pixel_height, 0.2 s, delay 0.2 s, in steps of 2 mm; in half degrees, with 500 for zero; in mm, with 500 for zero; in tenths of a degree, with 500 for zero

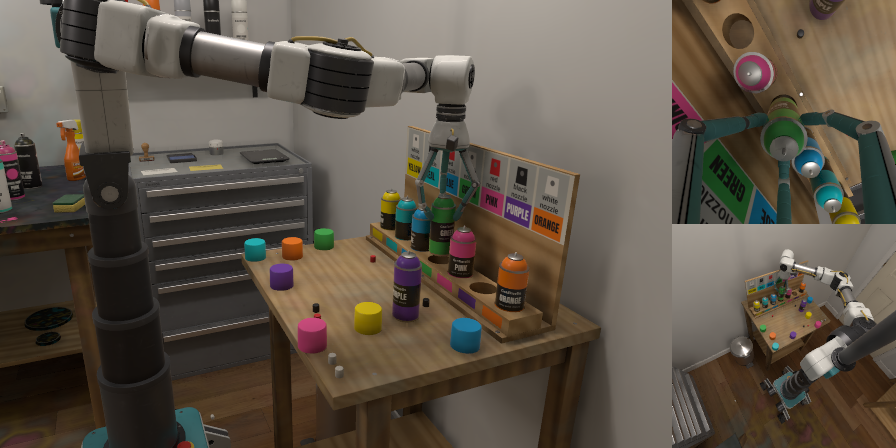R 236 361 1102, 0 100 0, -80 0 61, 46, tips 0 -29 199, 25 15 199, -26 15 199. Base. Camera 1364, 0 33 94, 100 -1 0

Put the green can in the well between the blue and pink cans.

R441226486500500500485t500519495i474487491m525485491 B500500500
